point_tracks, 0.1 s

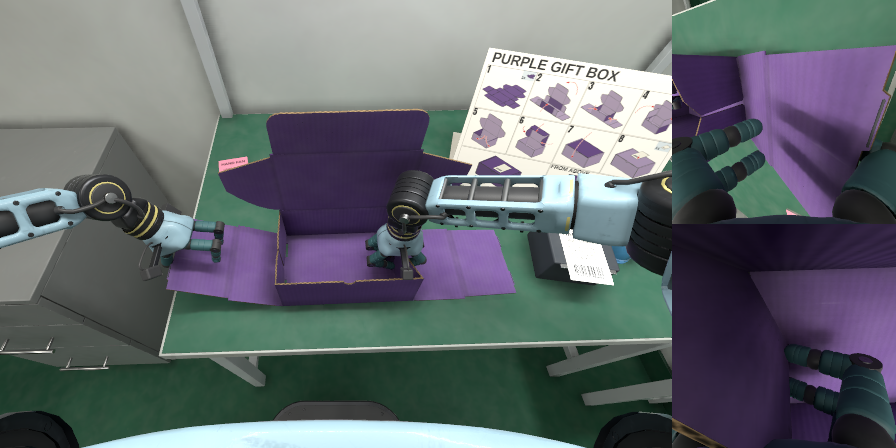R 121 79 699, 1 54 84, -100 3 -1, 0, tips 19 -7 109, 19 7 109, -19 6 107, -19 -9 109. L -240 62 639, 47 46 76, -88 28 38, 38, tips 19 27 112, 19 -27 111, -19 -26 111, -19 27 111. Base. Head 0 57. Camera 641, 0 -54 -84
0: (400.6, 231.0, 0.598)
1: (396.4, 259.8, 0.699)
2: (387.0, 260.1, 0.699)
3: (0.019, -0.007, 0.109)
4: (0.019, 0.007, 0.109)
5: (-0.019, 0.006, 0.107)
6: (-0.019, -0.009, 0.109)
10: (158.0, 227.4, 0.549)
11: (201.1, 258.6, 0.650)
12: (223.1, 251.3, 0.629)
13: (0.019, 0.027, 0.112)
14: (0.019, -0.027, 0.111)
15: (-0.019, -0.026, 0.111)
16: (-0.019, 0.027, 0.111)
base: (0.000, 0.000, 0.000)
head: (0.002, 0.996)

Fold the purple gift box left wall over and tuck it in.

0: (400.1, 231.7, 0.601)
1: (395.7, 260.7, 0.702)
2: (386.1, 260.9, 0.702)
3: (0.019, -0.002, 0.106)
4: (0.019, 0.000, 0.103)
5: (-0.019, 0.001, 0.103)
6: (-0.019, -0.001, 0.104)
10: (180.0, 215.9, 0.523)
11: (221.2, 250.2, 0.625)
12: (244.7, 242.4, 0.604)
16: (-0.019, 0.027, 0.112)
